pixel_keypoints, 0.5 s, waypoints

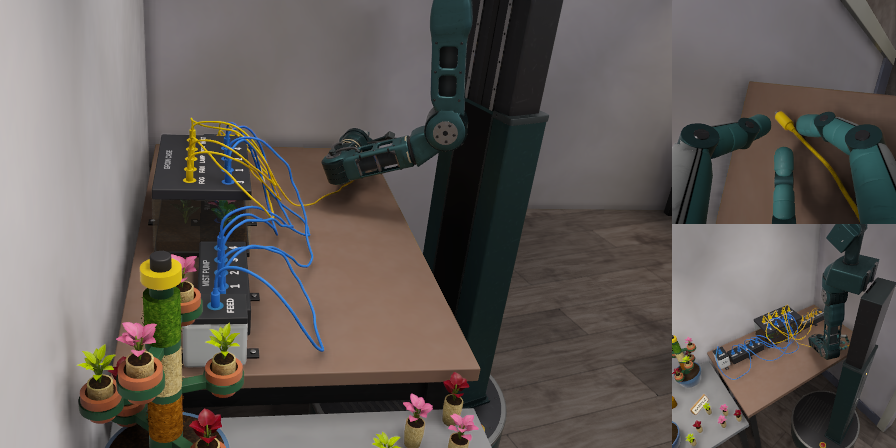R 71 -170 1905, 21 12 97, -23 97 -7, 28, tips 0 -22 152, 19 11 152, -19 11 152. Base. Camera 1529, 8 -89 -45

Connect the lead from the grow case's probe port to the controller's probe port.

R518389523528388522523418522t500500500i500500500m500500500 B500500500
